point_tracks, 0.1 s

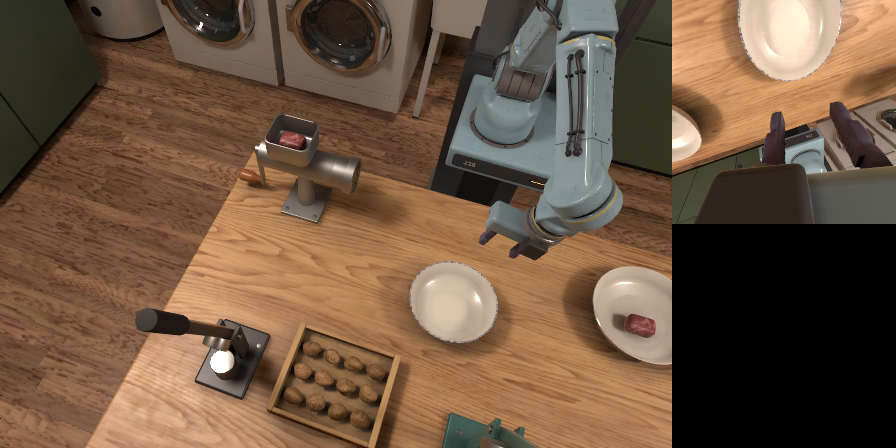R 306 46 878, -21 45 87, -91 -41 -1, 46. Base. Camera 959, 0 -53 -85
0: (551.4, 217.8, 0.773)
1: (528.6, 257.0, 0.878)
2: (494.0, 241.4, 0.877)
base: (0.000, 0.000, 0.000)

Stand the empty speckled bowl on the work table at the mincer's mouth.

0: (567.2, 248.9, 0.775)
1: (535.9, 282.4, 0.881)
2: (505.4, 267.0, 0.876)
